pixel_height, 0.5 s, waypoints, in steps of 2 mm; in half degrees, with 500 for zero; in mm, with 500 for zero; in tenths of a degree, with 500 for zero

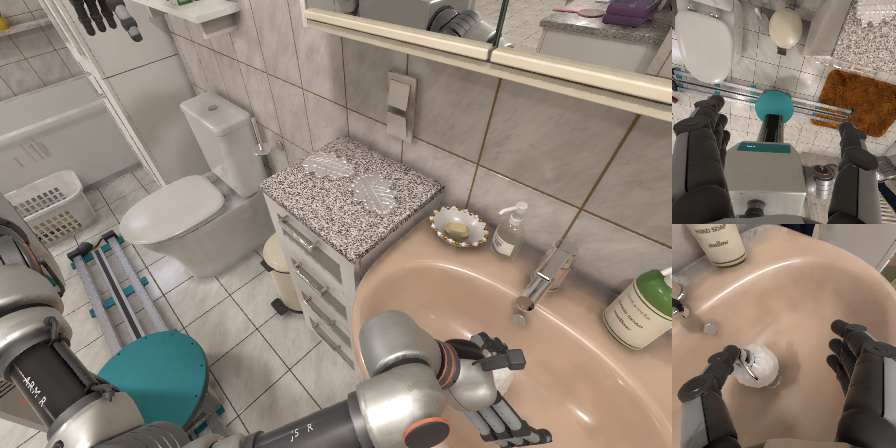R 213 552 162, 77 64 -2, -5 2 -100, 106, tips 0 -63 145, 23 60 147, 0 60 147, -23 60 147. L -445 160 719, 0 100 0, 78 0 -63, 126, tips 0 76 145, 23 -74 147, 0 -74 147, -23 -74 147. Base. Camera 1440, -7 72 69, 100 9 0

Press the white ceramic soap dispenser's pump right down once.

R516384456498500501499t500501500i500500500m500500500r500500500 L116027640500500500500 B500500500
